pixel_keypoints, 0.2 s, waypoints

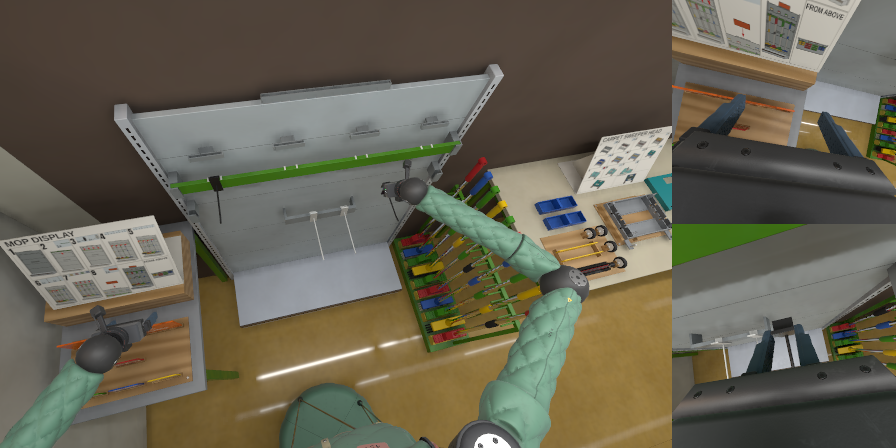R 204 -143 1267, -21 -19 96, 97 -18 18, 29. L -595 284 984, -20 -10 97, 97 -18 18, 102. Base. Camera 1355, 9 -41 -91

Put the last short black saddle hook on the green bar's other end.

R580436483563434487569433483 L281669500322634501274651499 B500500500
